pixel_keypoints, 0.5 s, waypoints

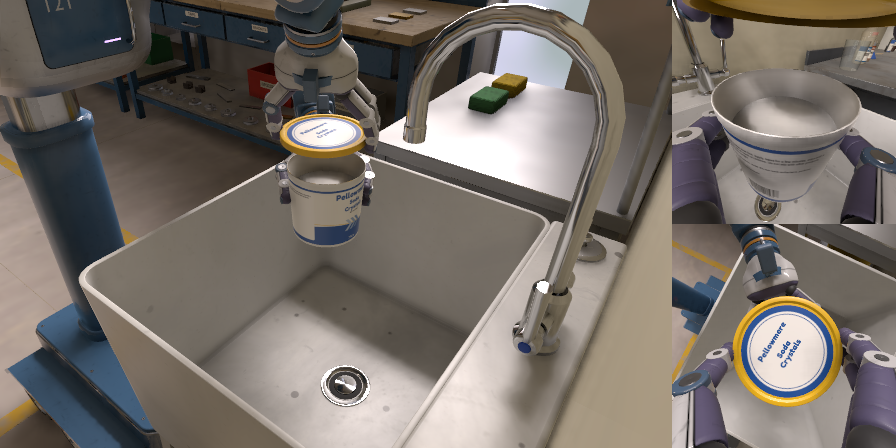R -18 -120 632, 3 50 86, 99 9 -9, 108, tips 0 -61 147, 12 65 148, -12 65 148. L -14 -45 691, 11 73 -67, -99 5 -10, 96, tips 0 57 146, 12 -56 147, -12 -56 147. Camera 1297, 1 -82 -57

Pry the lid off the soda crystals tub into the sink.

R476204458439323462527333463t500536499i500472503m500471503 L523354552500426559566423555t500461496i500532498m500531499
